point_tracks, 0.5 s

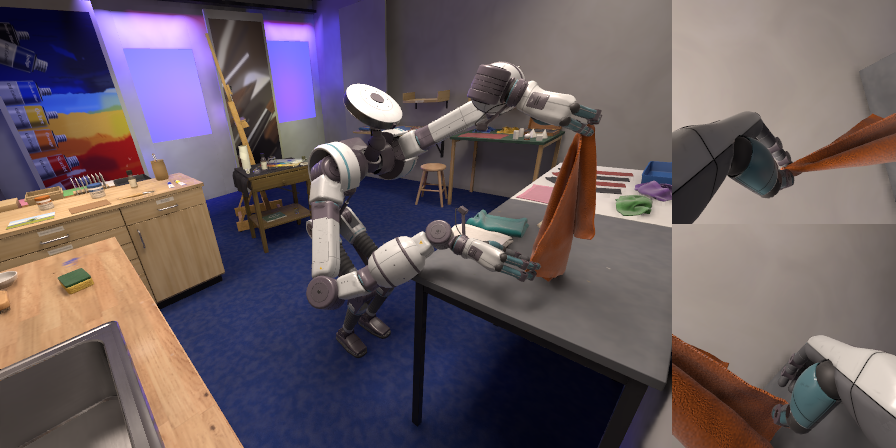R 546 112 877, 97 22 0, -9 40 -91, 30, tips 21 33 153, 30 83 155, 6 83 155. L 608 -237 747, 94 26 22, -11 -40 91, 0, tips 23 -47 153, 32 -64 155, 5 -57 153. Base. Camera 1407, -8 -91 -41
0: (485.4, 252.9, 0.877)
1: (522.1, 257.9, 0.900)
2: (530.6, 267.0, 0.854)
3: (0.021, 0.033, 0.153)
4: (0.030, 0.083, 0.155)
5: (0.006, 0.083, 0.155)
10: (546.3, 108.5, 0.720)
11: (581.7, 125.0, 0.756)
12: (588.6, 125.9, 0.738)
13: (0.023, -0.047, 0.153)
14: (0.032, -0.064, 0.155)
15: (0.005, -0.057, 0.153)
base: (0.000, 0.000, 0.000)

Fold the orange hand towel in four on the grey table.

0: (487.2, 253.7, 0.877)
1: (523.7, 258.8, 0.901)
2: (532.3, 267.9, 0.855)
5: (0.006, 0.083, 0.154)
10: (549.1, 109.7, 0.718)
11: (584.3, 126.3, 0.755)
12: (591.3, 127.3, 0.736)
13: (0.025, -0.076, 0.141)
14: (0.029, -0.044, 0.146)
15: (0.007, -0.051, 0.149)
base: (0.001, 0.001, 0.003)
